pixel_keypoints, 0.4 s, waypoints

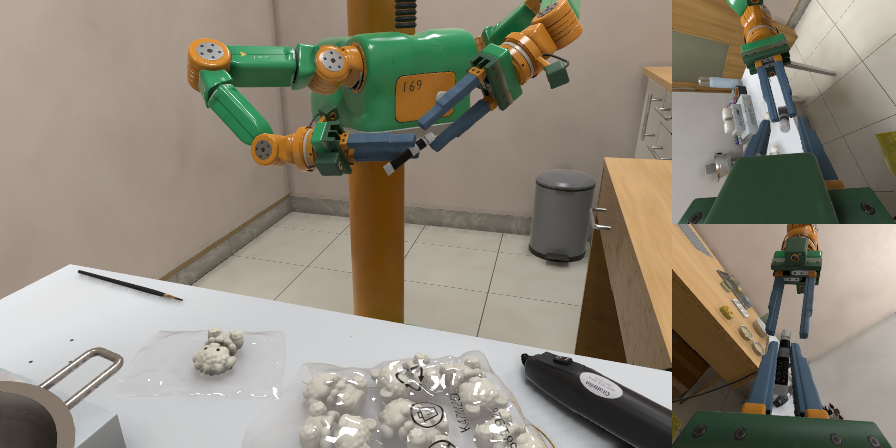R 104 -111 705, 91 4 -42, -34 -51 -79, 15. L 137 -130 700, -76 65 2, 49 55 67, 35. Camera 1039, -5 -93 -37

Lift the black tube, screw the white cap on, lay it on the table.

R481411493556424478548407481 L677258499
